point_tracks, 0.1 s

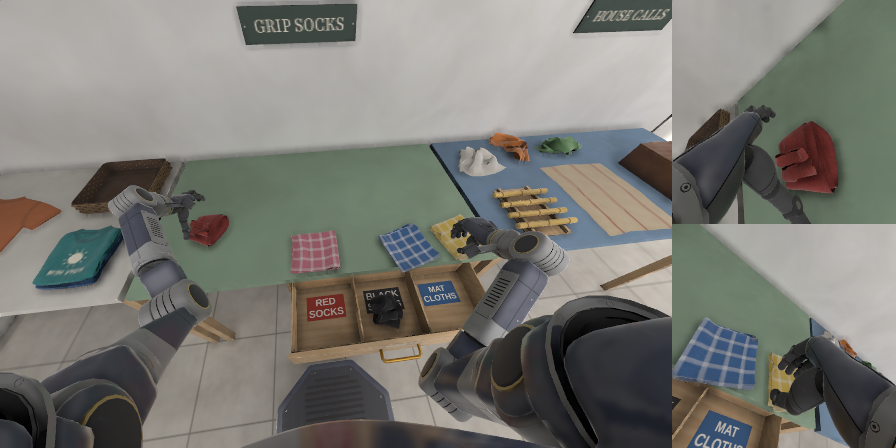R 364 54 665, -1 47 88, -6 -88 47, 31, tips 15 23 124, 21 70 126, 4 70 125, -13 70 122, -27 72 109. L -483 -16 776, 0 60 80, 7 80 -60, 96, tips 15 37 107, 21 -130 107, 4 -130 108, -13 -131 104, -30 -124 85. Base. Camera 1491, 0 -61 -79
0: (481.1, 222.3, 0.559)
1: (460.2, 249.4, 0.654)
2: (454.7, 233.4, 0.677)
3: (0.015, 0.023, 0.124)
4: (0.021, 0.070, 0.126)
5: (0.004, 0.070, 0.125)
6: (-0.013, 0.070, 0.122)
7: (-0.027, 0.072, 0.109)
10: (175.8, 193.9, 0.680)
11: (190.1, 232.1, 0.741)
12: (200.3, 205.7, 0.810)
13: (0.015, 0.037, 0.107)
14: (0.021, -0.130, 0.107)
15: (0.004, -0.130, 0.108)
16: (-0.013, -0.131, 0.104)
17: (-0.030, -0.124, 0.085)
base: (0.000, 0.000, 0.000)

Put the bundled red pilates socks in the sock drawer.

0: (481.0, 222.2, 0.560)
1: (460.1, 249.3, 0.654)
2: (454.6, 233.4, 0.678)
3: (0.016, 0.023, 0.124)
7: (-0.028, 0.073, 0.109)
10: (180.8, 195.9, 0.701)
11: (193.0, 232.9, 0.762)
12: (205.1, 207.1, 0.832)
17: (-0.031, -0.125, 0.083)
